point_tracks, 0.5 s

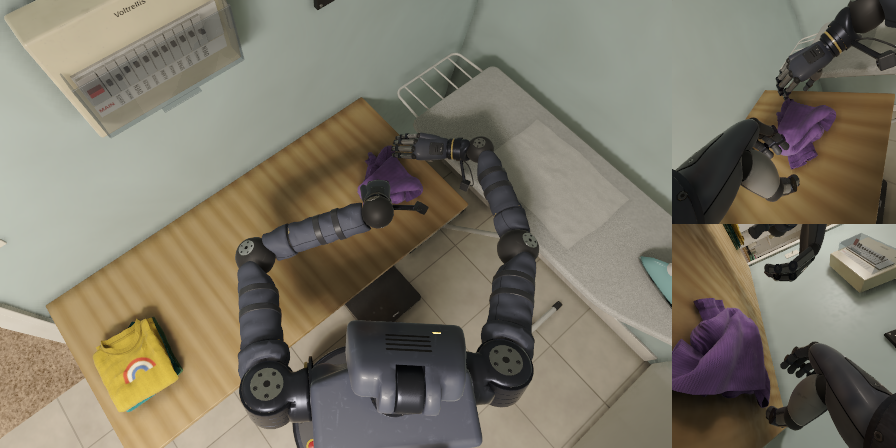R 210 -213 1367, -50 -13 86, -86 2 -50, 60, tips 15 9 124, 21 84 125, 4 84 125, -13 85 122, -28 87 109. L 127 -49 1241, 9 38 92, 0 92 -38, 40, tips 15 -20 124, 21 -74 125, 4 -74 125, -13 -75 122, -28 -77 109. Base. Camera 1266, 0 -38 -92
0: (431.6, 152.1, 1.264)
1: (414.7, 153.3, 1.387)
2: (393.9, 151.6, 1.347)
3: (0.015, 0.009, 0.124)
4: (0.021, 0.084, 0.125)
5: (0.004, 0.084, 0.125)
6: (-0.013, 0.085, 0.122)
7: (-0.028, 0.087, 0.109)
10: (381.5, 184.9, 1.130)
11: (381.5, 215.0, 1.229)
12: (380.8, 195.2, 1.252)
13: (0.015, -0.020, 0.124)
14: (0.021, -0.074, 0.125)
15: (0.004, -0.074, 0.125)
16: (-0.013, -0.075, 0.122)
17: (-0.028, -0.077, 0.109)
base: (0.000, 0.000, 0.000)

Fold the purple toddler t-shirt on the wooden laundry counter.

0: (428.9, 165.1, 1.304)
1: (408.1, 163.8, 1.422)
2: (390.3, 158.9, 1.373)
7: (-0.028, 0.086, 0.109)
10: (381.6, 185.0, 1.130)
11: (381.6, 215.0, 1.229)
12: (380.9, 195.3, 1.252)
13: (0.015, -0.019, 0.124)
